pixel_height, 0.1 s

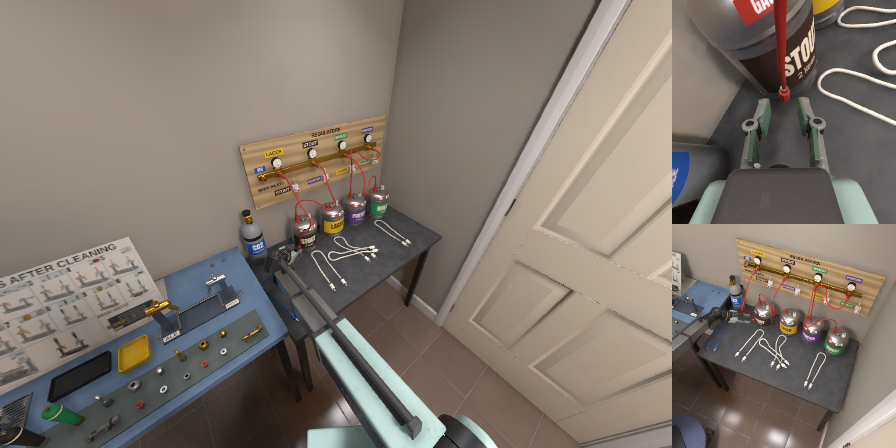R -200 787 793, 20 52 83, 88 28 -39, 36. Head -4 38. Camera 865, 0 62 79, 100 0 0

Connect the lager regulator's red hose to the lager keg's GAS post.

R296248066 E499500
